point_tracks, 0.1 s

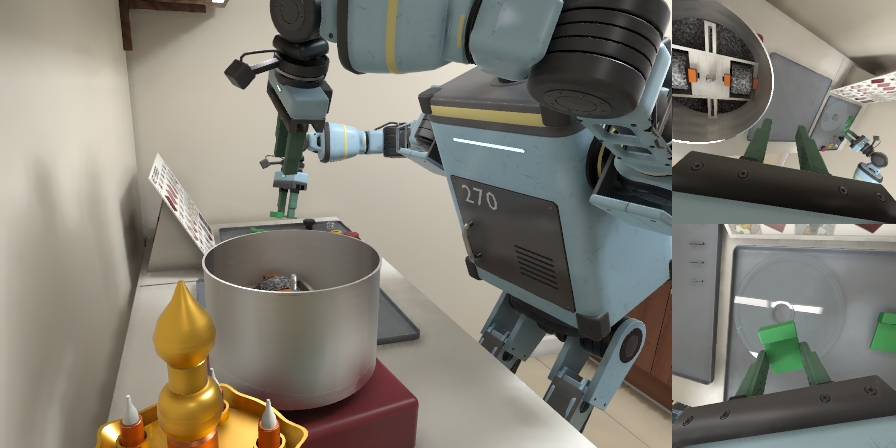R -146 -30 1388, -14 99 1, -62 -9 78, 43. L -72 -96 687, -20 75 63, -35 -65 67, 34. Base. Camera 1261, 2 -96 -28
0: (290.5, 171.8, 1.387)
1: (290.7, 213.5, 1.364)
2: (279.1, 211.9, 1.413)
10: (297.6, 77.7, 0.612)
11: (280.1, 146.0, 0.705)
12: (290.9, 167.1, 0.669)
base: (0.000, 0.000, 0.000)

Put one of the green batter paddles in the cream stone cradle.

0: (289.1, 169.4, 1.337)
1: (289.6, 211.6, 1.307)
2: (277.3, 211.5, 1.343)
10: (290.2, 81.1, 0.626)
11: (270.6, 143.3, 0.723)
12: (281.6, 165.9, 0.690)
